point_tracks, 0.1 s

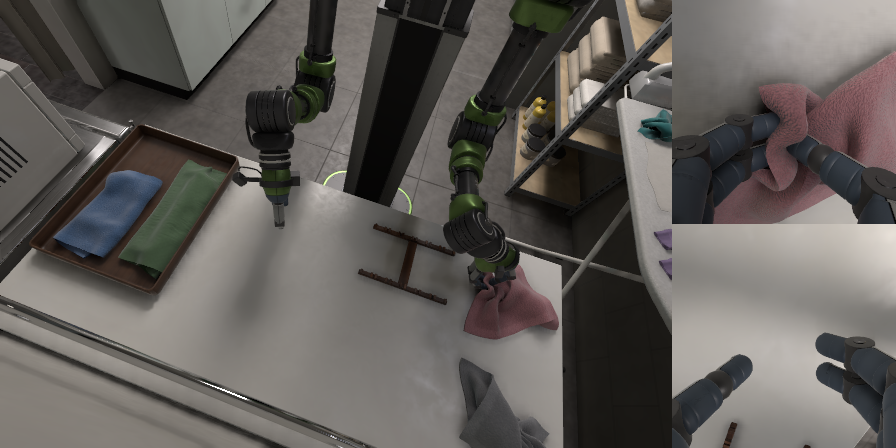R -128 -27 748, -8 53 85, -11 -85 52, 44, tips 0 -31 145, 12 30 147, -12 30 147. L 381 145 819, 20 59 78, 97 -3 -23, 2, tips 0 10 143, 12 -10 145, -12 -10 145. Base. Camera 1628, 9 -48 -87
0: (275.5, 177.3, 0.646)
1: (279.6, 222.9, 0.731)
2: (278.9, 199.7, 0.764)
3: (0.000, -0.031, 0.145)
4: (0.012, 0.030, 0.147)
5: (-0.012, 0.030, 0.147)
10: (495.9, 256.4, 0.725)
11: (491.8, 280.8, 0.816)
12: (482.2, 280.7, 0.821)
13: (0.000, 0.010, 0.143)
14: (0.012, -0.010, 0.145)
15: (-0.012, -0.010, 0.145)
base: (0.000, 0.000, 0.000)

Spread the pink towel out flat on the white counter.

0: (275.5, 177.2, 0.646)
1: (279.5, 222.9, 0.731)
2: (278.8, 199.7, 0.764)
10: (496.4, 255.5, 0.723)
11: (491.4, 280.0, 0.815)
12: (482.8, 279.9, 0.819)
13: (0.000, 0.001, 0.139)
14: (0.012, -0.003, 0.142)
15: (-0.012, -0.004, 0.142)
